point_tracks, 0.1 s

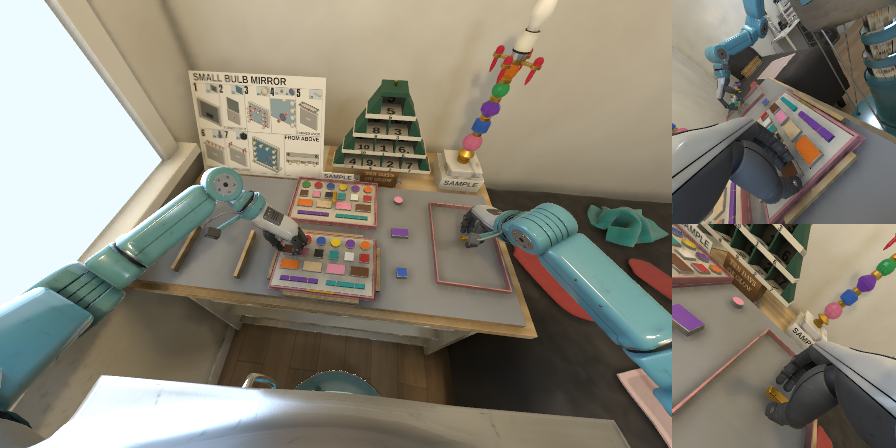R 344 33 617, 0 57 82, 15 -81 56, 29, tips 15 25 124, 21 69 126, 4 69 125. L -121 62 602, 2 59 81, -98 -13 12, 20, tips 16 -28 124, 21 -63 126, 4 -63 126. Base. Head 4 54. Camera 1330, 0 -59 -81
0: (491.7, 206.7, 0.519)
1: (468.4, 243.6, 0.604)
2: (465.3, 227.9, 0.631)
3: (0.015, 0.025, 0.124)
4: (0.021, 0.069, 0.126)
5: (0.004, 0.069, 0.125)
10: (277.1, 219.0, 0.506)
11: (279.9, 246.3, 0.605)
12: (295.0, 248.6, 0.600)
13: (0.016, -0.028, 0.124)
14: (0.021, -0.063, 0.126)
15: (0.004, -0.063, 0.126)
base: (0.000, 0.000, 0.000)
head: (0.071, 0.942)

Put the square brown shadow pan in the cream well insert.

0: (491.7, 206.6, 0.519)
1: (468.2, 242.5, 0.605)
2: (465.6, 228.8, 0.629)
3: (0.015, 0.029, 0.124)
4: (0.021, 0.064, 0.126)
5: (0.004, 0.065, 0.125)
10: (277.0, 218.9, 0.506)
11: (282.7, 246.7, 0.604)
12: (292.2, 248.1, 0.601)
13: (0.016, -0.034, 0.123)
14: (0.021, -0.059, 0.124)
15: (0.004, -0.060, 0.125)
head: (0.074, 0.941)
